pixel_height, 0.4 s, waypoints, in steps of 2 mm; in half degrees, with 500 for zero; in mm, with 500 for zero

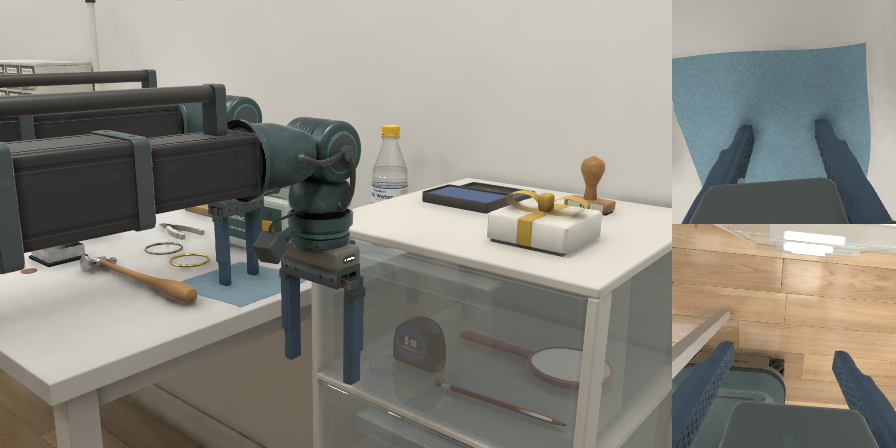R -17 348 709, 0 100 0, 74 0 -67, 80. L -150 349 1010, 0 100 0, 61 0 80, 49. Camera 1112, 0 26 97, 100 0 0

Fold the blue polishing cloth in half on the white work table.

R320358382 L235269382500507500500
